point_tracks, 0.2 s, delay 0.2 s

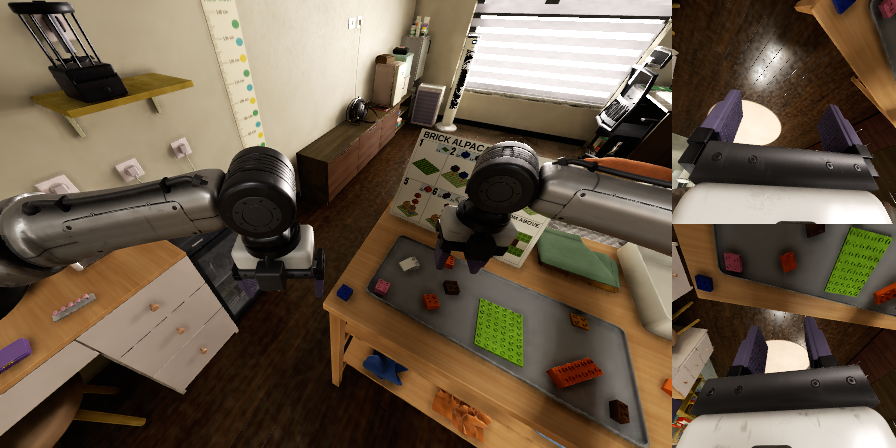R 218 65 425, 1 72 69, 99 11 -12, 47. L -79 91 365, 0 72 69, 100 0 0, 94. Base. Camera 571, 0 -72 -69
0: (483.9, 208.0, 0.342)
1: (435.9, 256.4, 0.429)
2: (474.8, 261.1, 0.421)
10: (269.7, 227.2, 0.282)
11: (321.1, 281.6, 0.365)
12: (247.9, 281.8, 0.365)
base: (0.000, 0.000, 0.000)

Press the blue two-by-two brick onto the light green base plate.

0: (401.4, 215.8, 0.394)
1: (374.1, 254.8, 0.486)
2: (406.0, 264.1, 0.469)
10: (269.5, 227.2, 0.282)
11: (321.0, 281.6, 0.365)
12: (247.8, 281.9, 0.365)
